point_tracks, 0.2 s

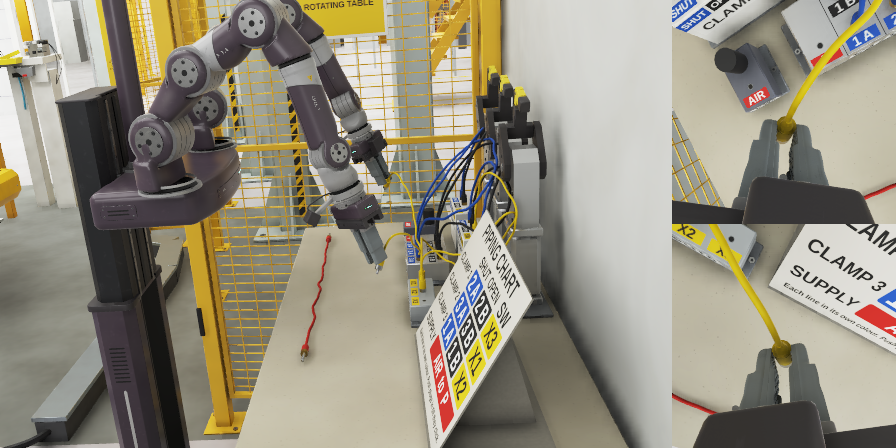R 79 63 1417, 40 88 25, 54 0 -84, 13. L 127 -121 1916, 45 85 28, -63 52 -57, 13. Base. Camera 702, -8 -95 -31
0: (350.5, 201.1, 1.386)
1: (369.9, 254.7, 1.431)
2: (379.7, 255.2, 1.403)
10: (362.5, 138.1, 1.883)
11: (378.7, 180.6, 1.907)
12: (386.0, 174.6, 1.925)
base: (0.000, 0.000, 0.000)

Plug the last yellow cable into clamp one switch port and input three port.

0: (349.5, 194.9, 1.390)
1: (373.5, 244.8, 1.440)
2: (378.6, 246.2, 1.422)
10: (364.1, 132.5, 1.886)
11: (384.8, 173.1, 1.902)
12: (388.7, 169.7, 1.916)
